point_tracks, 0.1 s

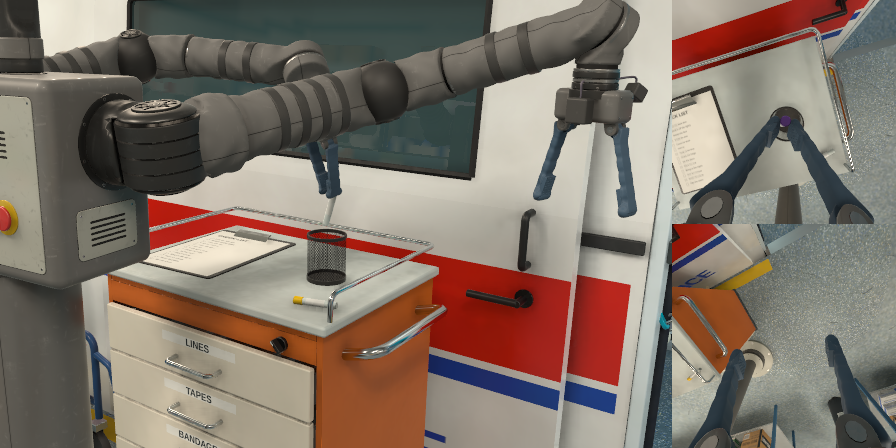R 366 -35 1048, -2 97 25, 65 20 -74, 124. L -12 -72 1417, 18 87 47, 51 32 -80, 13. Camera 1351, 2 -97 -25
0: (590.4, 117.9, 1.019)
1: (540.0, 191.2, 1.101)
2: (628.0, 208.1, 0.995)
10: (317.2, 131.9, 1.362)
11: (333.0, 189.6, 1.404)
12: (324.7, 185.1, 1.430)

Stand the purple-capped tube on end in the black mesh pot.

0: (590.4, 117.8, 1.019)
1: (539.9, 191.2, 1.101)
2: (628.0, 208.1, 0.995)
10: (317.1, 136.5, 1.364)
11: (332.4, 193.7, 1.408)
12: (325.2, 189.7, 1.431)
